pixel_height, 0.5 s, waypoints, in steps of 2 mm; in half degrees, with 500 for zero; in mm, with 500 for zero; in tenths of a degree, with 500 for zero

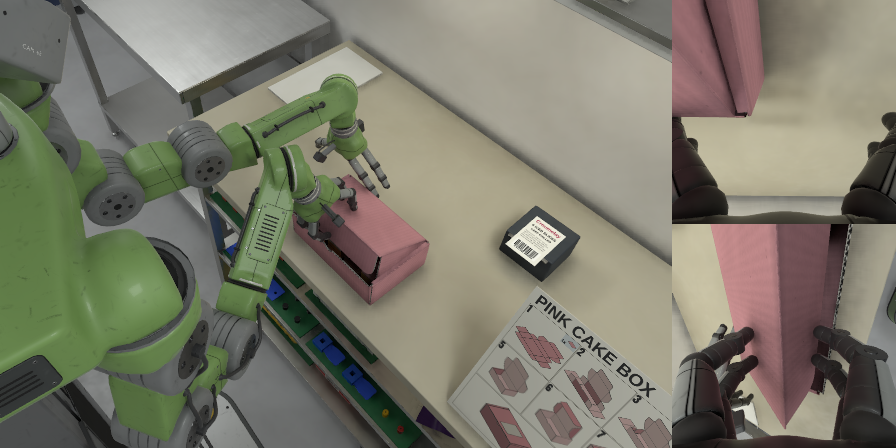R 18 958 762, 36 88 31, -67 47 -57, 63, tips 19 -39 147, 18 40 147, -18 40 147, -18 -39 146. L 62 1022 959, 16 98 13, -64 0 77, 126, tips 18 101 127, 18 -105 126, -18 -101 129, -18 101 129. Base. Camera 1958, 2 79 61, 100 -2 0

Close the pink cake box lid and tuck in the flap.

R334216495486500515478t500507499i500489499m500489498r500510499 L351167468500501500500t500500500i500501500m500500500r500501500 B500500500
